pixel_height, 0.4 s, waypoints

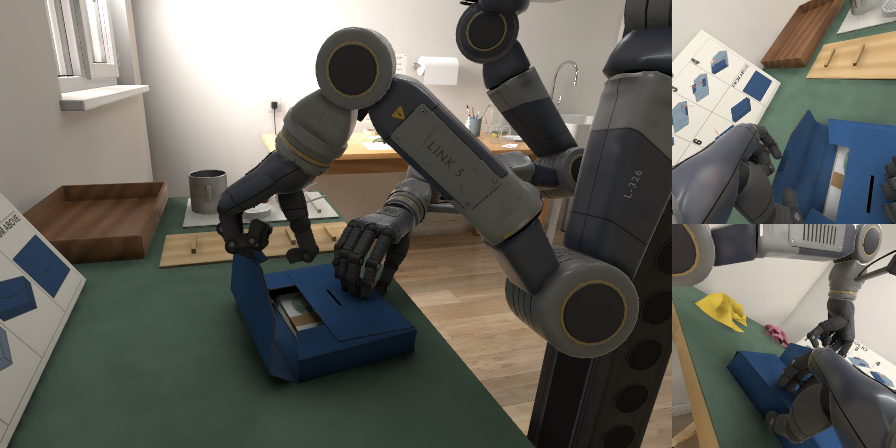R 52 282 524, -31 82 -48, -44 -57 -69, 35, tips 17 21 125, 21 70 125, 4 71 125, -13 65 122, -28 67 109. L -72 210 452, 6 100 -2, 95 -6 -29, 26, tips 16 -17 106, 17 -72 107, 6 -44 74, -10 -40 66, -21 -39 59. Base. Camera 317, 1 33 94, 100 -2 0

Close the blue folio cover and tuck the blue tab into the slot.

R368291034500500500498t498502500i500499500m500499500r500500500l500500500 L284272093500500499502t500500500i499495501m500500500r500500500l501500500 B500500500
